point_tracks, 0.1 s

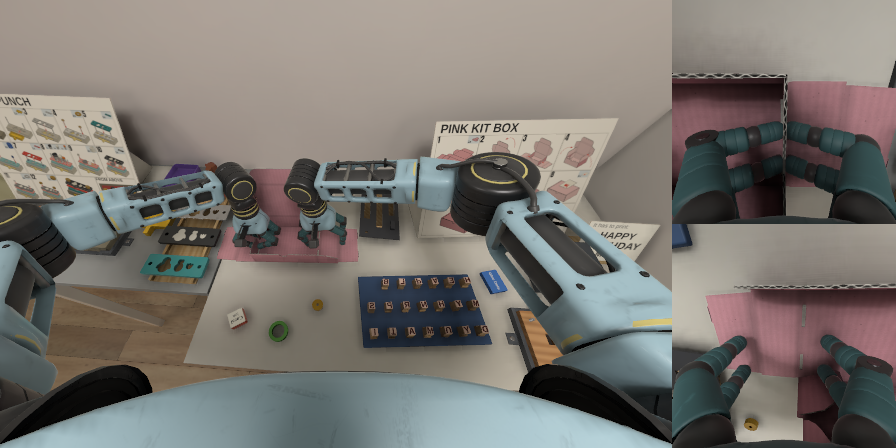R -29 33 633, 14 52 84, -99 5 13, 76, tips 19 -46 131, 19 46 131, -19 46 131, -19 -47 131. L -212 58 653, 0 66 75, -100 -2 2, 0, tips 19 7 107, 19 -7 107, -19 -6 106, -19 7 106. Base. Head 0 56. Camera 567, 0 -56 -83
0: (315.0, 210.4, 0.532)
1: (341.8, 234.3, 0.627)
2: (307.2, 236.0, 0.640)
3: (0.019, -0.046, 0.131)
4: (0.019, 0.046, 0.131)
5: (-0.019, 0.046, 0.131)
6: (-0.019, -0.047, 0.131)
10: (247.9, 214.3, 0.562)
11: (256.3, 243.4, 0.653)
12: (263.4, 243.6, 0.653)
13: (0.019, 0.007, 0.107)
14: (0.019, -0.007, 0.107)
15: (-0.019, -0.006, 0.106)
16: (-0.019, 0.007, 0.106)
base: (0.000, 0.000, 0.000)
head: (-0.001, 0.976)

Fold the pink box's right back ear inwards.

0: (316.3, 210.9, 0.532)
1: (343.1, 234.7, 0.627)
2: (308.3, 236.5, 0.639)
3: (0.019, -0.047, 0.131)
5: (-0.019, 0.047, 0.131)
6: (-0.019, -0.046, 0.131)
10: (248.8, 215.5, 0.569)
11: (256.8, 244.8, 0.658)
12: (263.8, 245.0, 0.657)
13: (0.019, 0.004, 0.105)
14: (0.019, -0.002, 0.103)
15: (-0.019, -0.006, 0.108)
16: (-0.019, 0.006, 0.109)
head: (-0.001, 0.974)
